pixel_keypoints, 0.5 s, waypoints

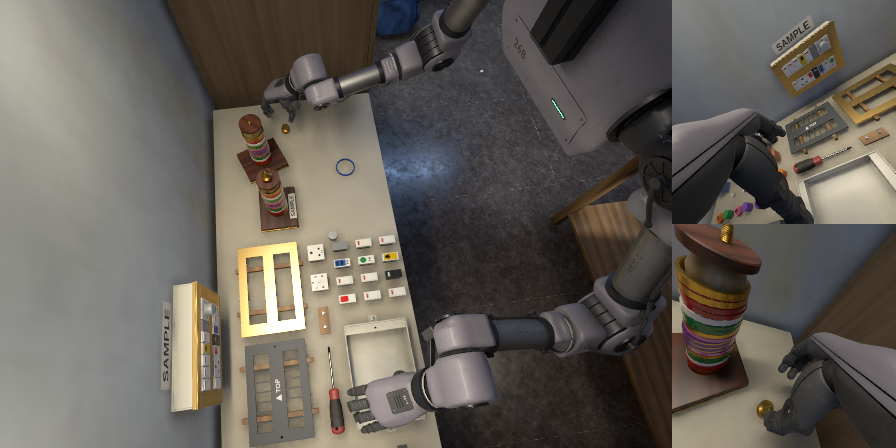R -170 -330 1166, -1 43 90, -93 -34 15, 54, tips 15 11 124, 24 81 125, 5 80 125, -11 40 66, -27 38 59. L 88 317 740, 0 36 93, 95 -28 11, 96, tips 15 12 123, 26 -105 124, 5 -106 125, -16 -106 122, -40 -102 103. Base. Camera 1062, 0 -36 -93

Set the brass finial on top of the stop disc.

R442307534457350535439340533t500506500i500496500m500497500r500500500l500499500 L552748500
